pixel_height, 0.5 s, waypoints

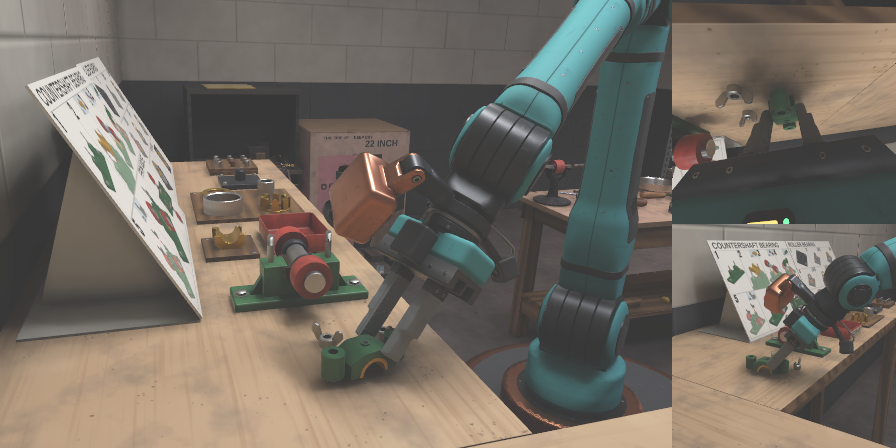R 54 278 503, -53 78 -33, 53 0 -85, 34. Camera 310, 1 30 95, 100 -3 0

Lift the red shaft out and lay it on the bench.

R381343026500500500512
